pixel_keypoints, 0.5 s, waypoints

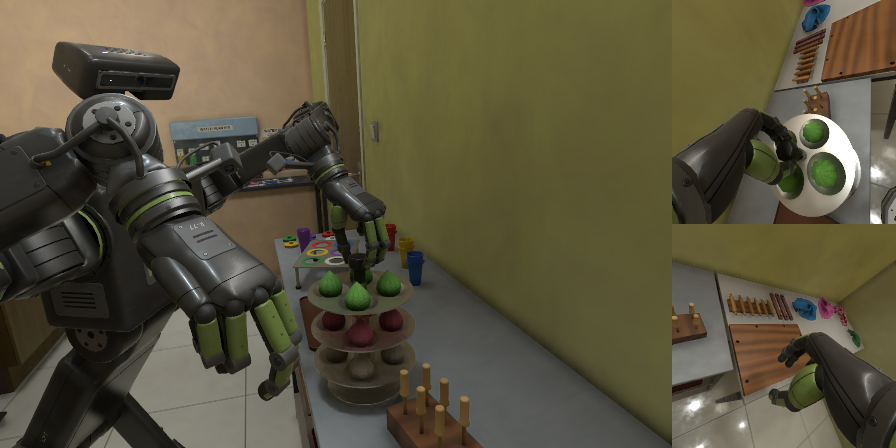R -76 125 364, 7 96 26, 84 9 -54, 43, tips 15 17 125, 24 76 125, 6 76 125, -10 40 66, -22 39 59. L 38 58 707, 6 96 27, -79 -12 61, 27, tips 15 -26 124, 24 -68 125, 6 -68 125, -10 -41 57, -21 -40 52. Base. Camera 479, -7 -97 -25

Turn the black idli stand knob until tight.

R393516500385697503441729496t500501500i500500500m500500500r500500500l500500499 L517446501521546501522554498t504467487i498517494m499517493r499499499l500500499 B500500500
